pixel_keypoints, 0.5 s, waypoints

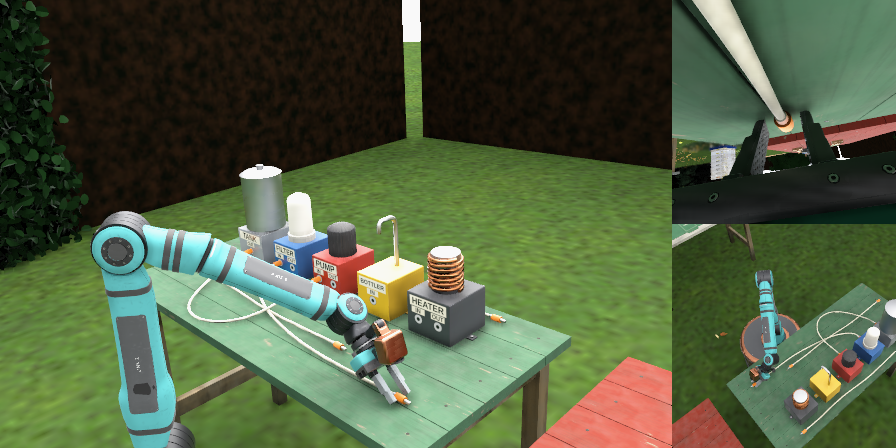R 144 397 1435, 53 79 -31, 75 -27 60, 36. Camera 882, -7 -94 -33

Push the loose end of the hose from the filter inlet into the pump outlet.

R532686500558754507563748492
